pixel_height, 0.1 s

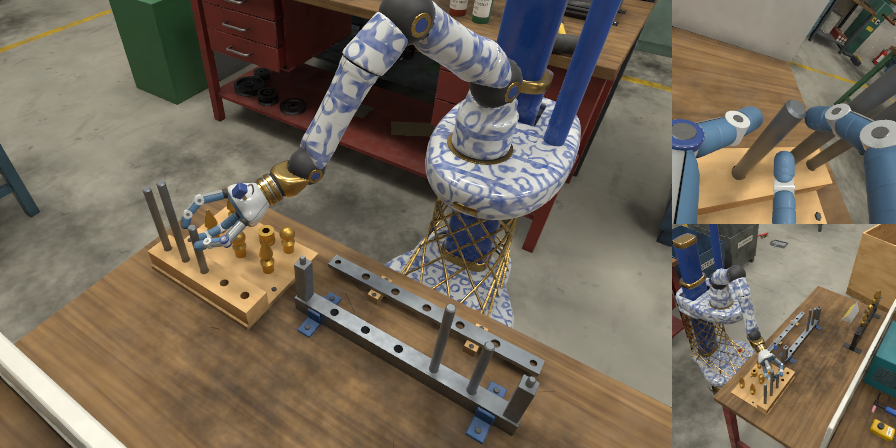R -266 641 635, -83 30 -46, -49 -1 87, 39, tips 0 -27 147, 24 13 146, -24 14 147. Base. Camera 777, 0 69 72, 100 0 0

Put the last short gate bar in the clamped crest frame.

R196234136500500500497t500502500i498499500m502498500 B500500500
